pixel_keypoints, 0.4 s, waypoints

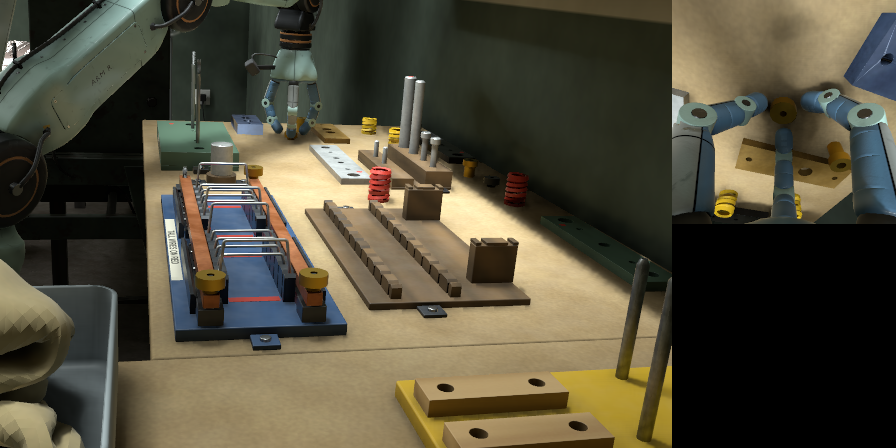R -86 -183 1526, -7 95 29, -6 -30 95, 36, tips 0 -26 146, 23 13 146, -23 13 147. Base. Camera 304, 7 -95 -30

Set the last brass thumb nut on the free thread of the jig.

R458265501455363502455356499t500503501i497499500m503499500 B500500500
